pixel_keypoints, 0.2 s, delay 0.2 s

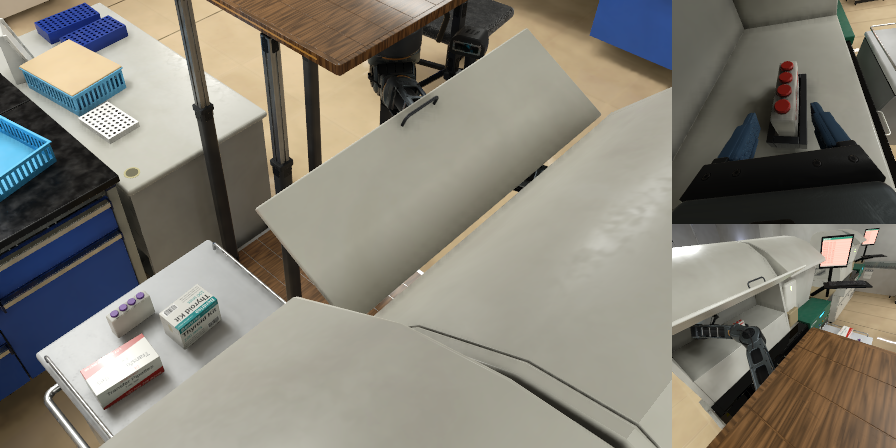R 443 129 1519, -48 87 -12, -83 -40 40, 72. Camera 1492, -1 -69 -73

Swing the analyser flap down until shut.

R725505506724589505684565503
